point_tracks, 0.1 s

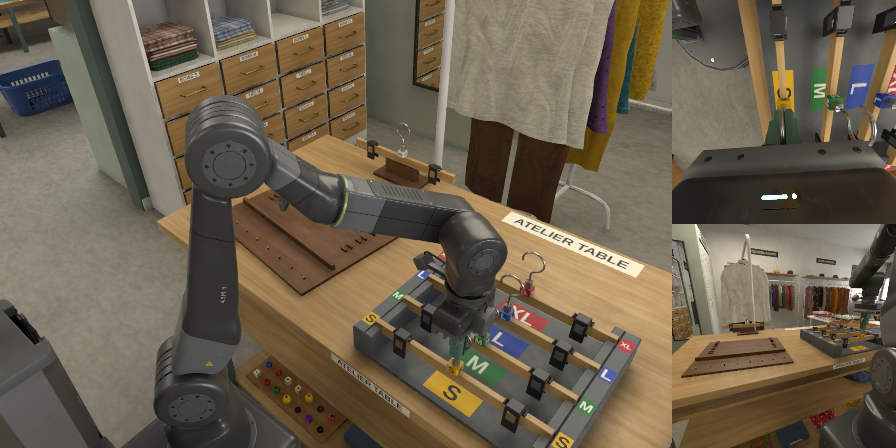R 206 211 877, 4 80 60, 68 -46 57, 4. Base. Camera 834, -5 -80 -59
0: (464.9, 297.5, 0.805)
1: (453.6, 352.6, 0.870)
2: (461.2, 344.2, 0.884)
base: (0.000, 0.000, 0.000)

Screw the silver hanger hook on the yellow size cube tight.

0: (464.0, 297.2, 0.807)
1: (453.0, 351.4, 0.873)
2: (460.2, 344.4, 0.884)
